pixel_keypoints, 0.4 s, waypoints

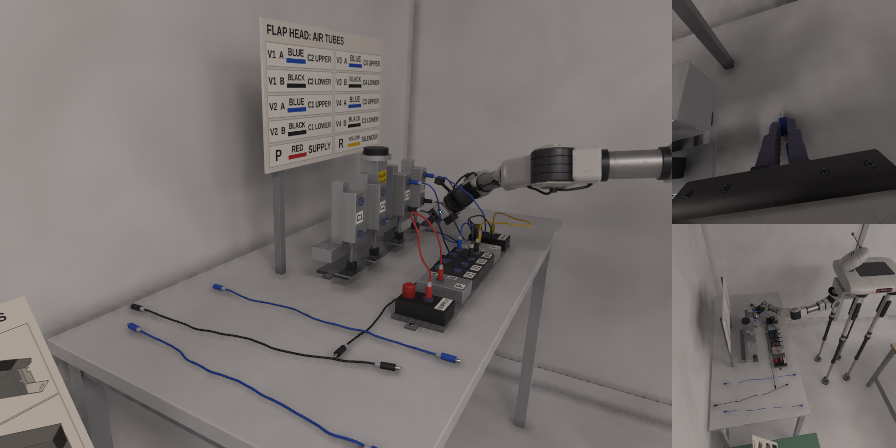R 279 8 1508, -60 54 58, 56 -23 80, 11. Base. Camera 1300, 1 -96 -28

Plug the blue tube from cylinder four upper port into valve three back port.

R612459495584493498587491493 B500500500
